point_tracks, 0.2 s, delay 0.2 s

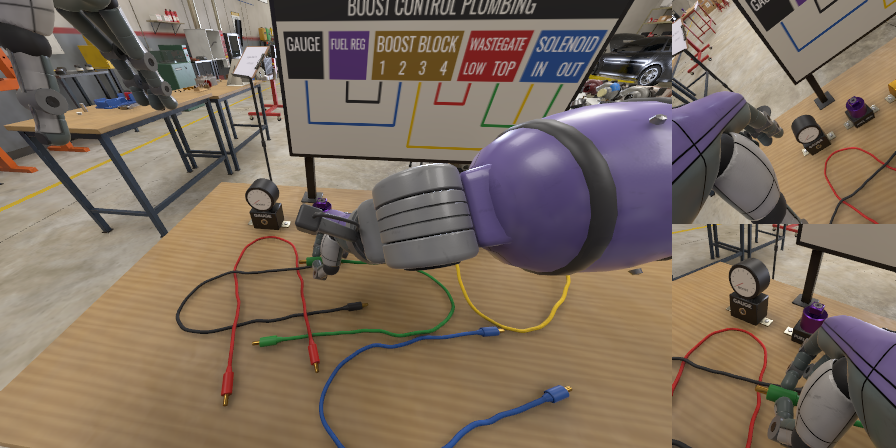R -32 65 363, -42 72 56, -4 -63 77, 1, tips 18 35 106, 19 58 108, 6 45 62, -10 44 55. L -202 -107 209, 0 78 63, -10 63 -77, 96, tips 15 12 123, 21 -106 124, 4 -106 125, -13 -107 122. Base. Camera 1228, 0 -78 -63
0: (348.5, 207.5, 0.295)
1: (315.0, 268.6, 0.355)
2: (315.3, 258.4, 0.371)
3: (0.018, 0.035, 0.106)
4: (0.019, 0.058, 0.108)
5: (0.006, 0.045, 0.062)
6: (-0.010, 0.044, 0.055)
10: (-5.0, -112.9, 0.133)
11: (50.8, 126.9, 0.164)
12: (161.5, 96.8, 0.254)
13: (0.015, 0.012, 0.123)
14: (0.021, -0.106, 0.124)
15: (0.004, -0.106, 0.125)
16: (-0.013, -0.107, 0.122)
base: (0.000, 0.000, 0.000)

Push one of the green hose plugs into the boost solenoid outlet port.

0: (429.7, 169.1, 0.264)
1: (372.6, 239.5, 0.324)
2: (372.8, 231.1, 0.340)
3: (0.021, 0.060, 0.090)
4: (0.023, 0.036, 0.091)
5: (0.006, 0.045, 0.063)
6: (-0.010, 0.044, 0.056)
10: (-3.7, -111.7, 0.134)
11: (51.3, 127.2, 0.164)
12: (161.8, 97.1, 0.254)
